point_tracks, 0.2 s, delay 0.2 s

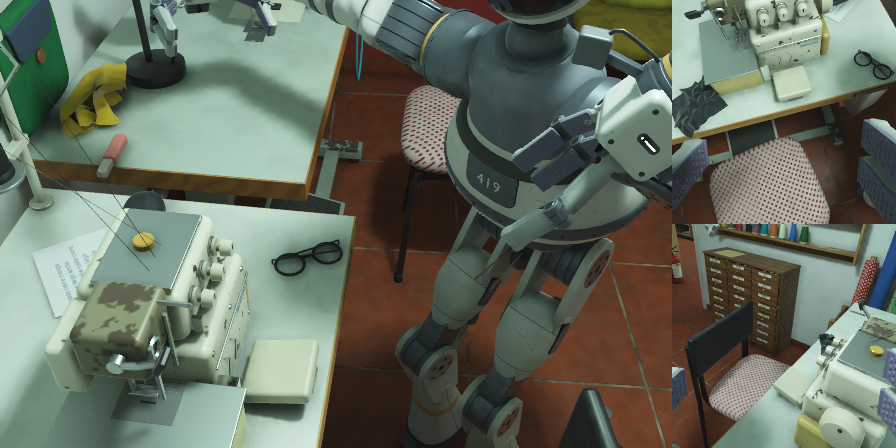R -142 -238 882, 39 81 -44, -89 22 -39, 120. L 164 -20 599, -60 49 63, 35 -55 76, 100. Camera 755, 1 -74 -67
0: (194.5, -24.9, 0.935)
1: (274.2, 29.6, 0.909)
2: (169.0, 42.9, 0.855)
10: (647.5, 117.8, 0.523)
11: (534.1, 165.8, 0.644)
12: (514.0, 238.6, 0.553)

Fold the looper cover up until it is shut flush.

0: (194.5, -24.9, 0.935)
1: (274.2, 29.7, 0.909)
2: (168.9, 42.9, 0.855)
10: (609.1, 169.1, 0.561)
11: (487.6, 209.8, 0.652)
12: (493.6, 262.3, 0.611)
